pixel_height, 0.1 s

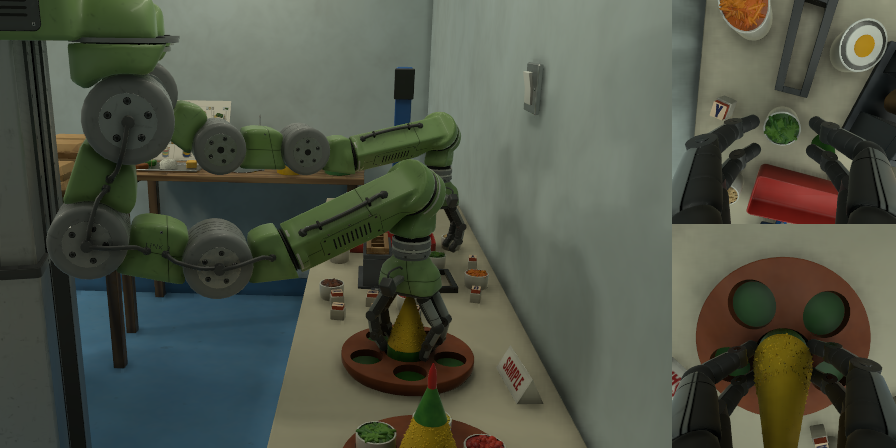R 119 478 978, 0 100 0, -87 0 49, 53, tips 18 -36 146, 18 33 146, -18 33 146, -18 -34 146. L 228 459 1440, 0 100 0, -97 0 -25, 55, tips 18 35 147, 18 -35 147, -18 -35 147, -18 35 147. Base. Camera 514, 0 28 96, 100 -1 0

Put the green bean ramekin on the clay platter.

R406343035500500500502t500498500i500501500m500501500r500498500 L434249043500500500491t500495500i500505500m500505500r500495500 B500500500
